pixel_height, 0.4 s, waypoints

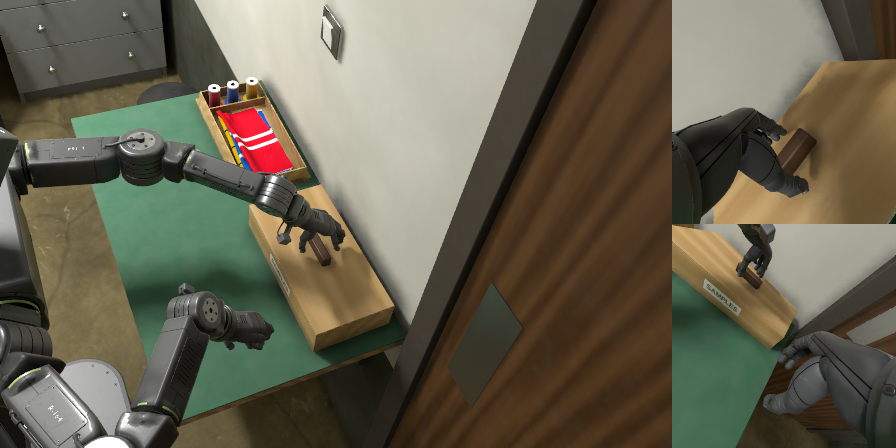R -41 1183 648, 0 100 0, 91 0 41, 45, tips 13 11 104, 20 68 105, 5 68 106, -8 34 55, -18 33 50. L 103 1233 920, 5 100 1, -98 5 -17, 65, tips 13 -2 104, 17 -79 107, 3 -78 105, -10 -79 102, -23 -79 90. Base. Camera 1335, 9 78 62, 99 -11 0

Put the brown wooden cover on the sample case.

R245340152500500500501t500499500m500500500r500500500l500500499 L318249093500500500493t500492500i500492498m500508500r500508500l500509501
